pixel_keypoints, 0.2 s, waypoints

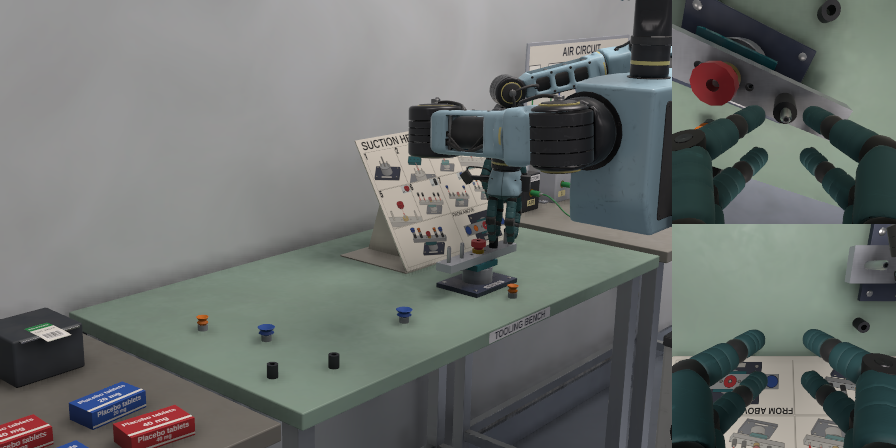R 362 -66 2082, 0 97 25, -68 18 -71, 27, tips 19 -21 131, 19 22 131, -19 22 131, -19 -21 131. L 339 20 1952, 0 97 25, 33 -24 91, 26, tips 18 21 131, 19 -21 131, -19 -21 131, -19 21 131. Base. Camera 602, 0 -97 -25

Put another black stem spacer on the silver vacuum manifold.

R667371500672450501658455499i500500500m500500500r500500500 L655393468656478470651487466t500500500i500500500m500500500r500500500 B499500500
